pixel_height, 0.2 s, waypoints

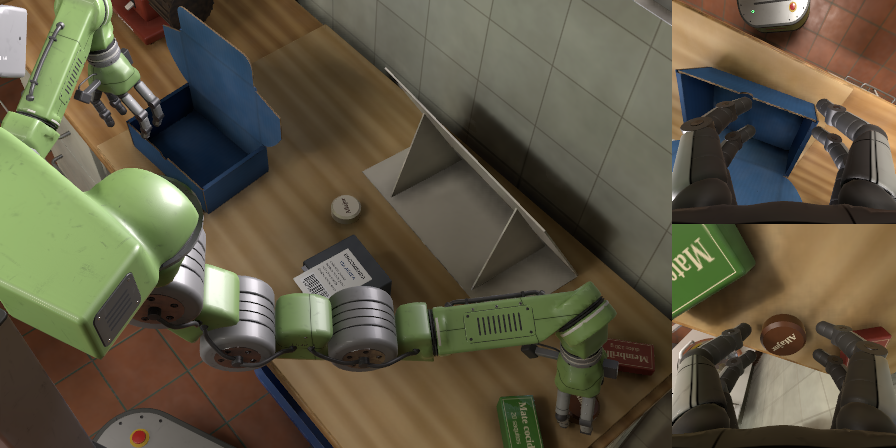R 395 1256 540, 22 97 -9, 37 0 93, 71, tips 18 -44 147, 18 44 146, -18 44 147, -18 -43 147. L -391 1164 1069, 14 98 -10, -85 17 49, 72, tips 19 44 147, 18 -44 147, -18 -43 146, -18 43 146. Base. Camera 1298, 0 82 58, 100 0 0

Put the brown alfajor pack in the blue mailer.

R579402030500500500501t500501500i500500500m500500500r500500500 L132120134500500500501t500500500i500499500m500500500r500500500 B500500500
